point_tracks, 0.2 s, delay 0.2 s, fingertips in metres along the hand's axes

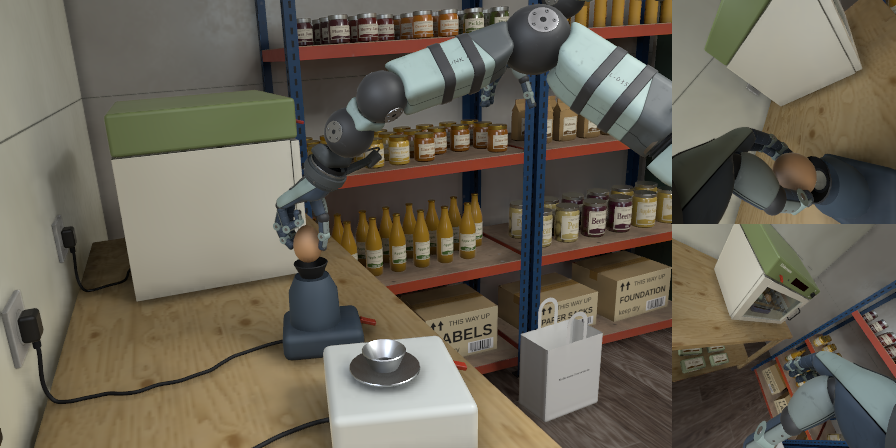R 326 -232 1094, 7 96 29, -68 -17 71, 81, tips 13 -10 103, 18 89 104, 3 90 105, -11 90 102. L -50 28 914, 7 96 29, 89 8 -46, 40, tips 13 -8 105, 20 -62 106, 5 -61 106, -8 -36 46. Camera 1349, -6 -96 -29
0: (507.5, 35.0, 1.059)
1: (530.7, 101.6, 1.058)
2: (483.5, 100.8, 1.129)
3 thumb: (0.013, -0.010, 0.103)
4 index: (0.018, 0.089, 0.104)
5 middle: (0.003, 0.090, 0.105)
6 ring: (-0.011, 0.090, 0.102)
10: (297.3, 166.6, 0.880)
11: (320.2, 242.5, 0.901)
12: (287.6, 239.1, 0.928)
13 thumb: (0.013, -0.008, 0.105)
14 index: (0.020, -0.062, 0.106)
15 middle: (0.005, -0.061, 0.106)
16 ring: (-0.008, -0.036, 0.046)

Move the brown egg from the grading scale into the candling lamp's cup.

0: (507.7, 34.9, 1.059)
1: (530.9, 101.5, 1.058)
2: (483.6, 100.7, 1.129)
10: (298.7, 179.9, 0.887)
11: (317.4, 254.5, 0.910)
12: (292.7, 251.6, 0.931)
13 thumb: (0.013, -0.018, 0.104)
14 index: (0.019, -0.056, 0.105)
15 middle: (0.005, -0.056, 0.104)
16 ring: (-0.008, -0.035, 0.047)
